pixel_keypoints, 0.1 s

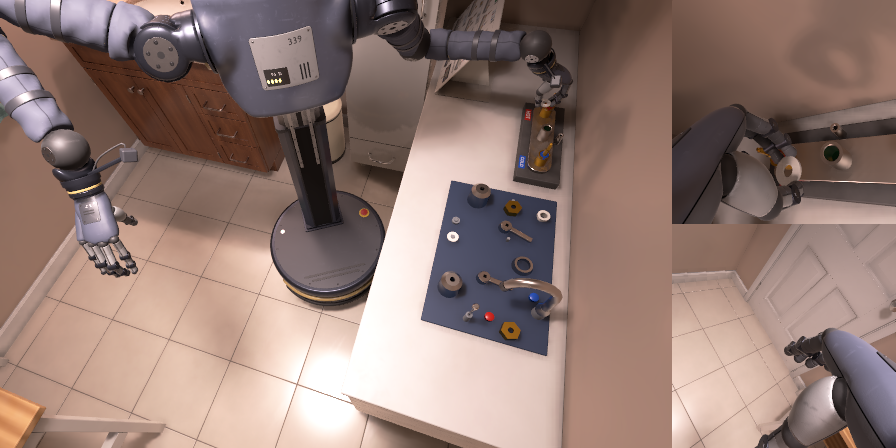R -435 45 807, 8 48 87, 21 85 -49, 96, tips 15 -12 123, 21 106 124, 4 106 125, -13 107 122, -28 104 102. L 612 -356 1106, 7 46 89, -98 19 -2, 24, tips 16 -27 124, 24 -65 125, 7 -67 125, -10 -43 56, -22 -41 51. Base. Camera 1011, -8 -48 -87

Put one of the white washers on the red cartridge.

R260488500t500500500 L737247509712302508722297509t501487497i499507498m500506498r500500499l500500500 B500500500
